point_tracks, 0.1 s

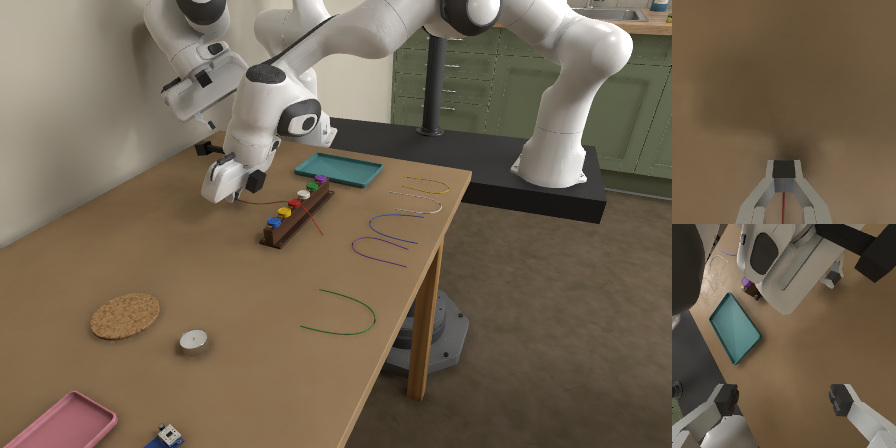R -251 -255 1056, 55 83 11, -83 56 -5, 80. L -221 -62 981, -35 74 58, 41 -44 80, 0. Camera 1292, -2 -85 -53
0: (196.0, 67.5, 1.043)
1: (244.5, 100.7, 1.058)
2: (208.0, 124.3, 1.053)
10: (245.0, 147.4, 0.911)
11: (234.9, 192.2, 0.989)
12: (229.3, 195.8, 0.973)

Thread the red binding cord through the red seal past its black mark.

10: (243.6, 147.8, 0.913)
11: (233.2, 192.3, 0.991)
12: (227.6, 195.9, 0.975)
